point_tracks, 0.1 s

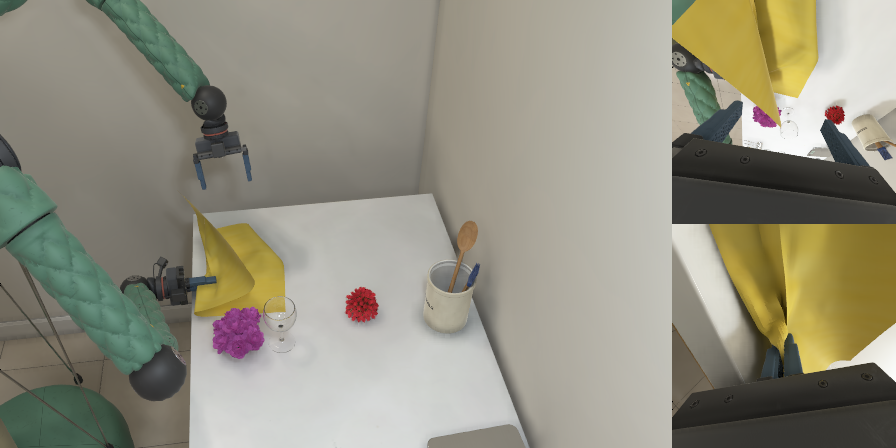R -347 162 1920, 98 -11 18, 4 -74 -67, 4. L -289 -115 1802, 15 91 40, 98 -19 7, 110. Camera 1446, 1 -74 -67
0: (167.6, 286.4, 1.899)
1: (211.7, 283.7, 1.928)
2: (211.0, 278.0, 1.913)
10: (215.6, 135.7, 1.755)
11: (249.8, 174.8, 1.807)
12: (200.9, 183.8, 1.798)

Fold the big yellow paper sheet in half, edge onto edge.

0: (168.0, 286.2, 1.900)
1: (212.0, 283.9, 1.930)
2: (211.3, 277.5, 1.913)
10: (216.0, 135.3, 1.756)
11: (250.1, 174.5, 1.807)
12: (201.2, 183.5, 1.799)
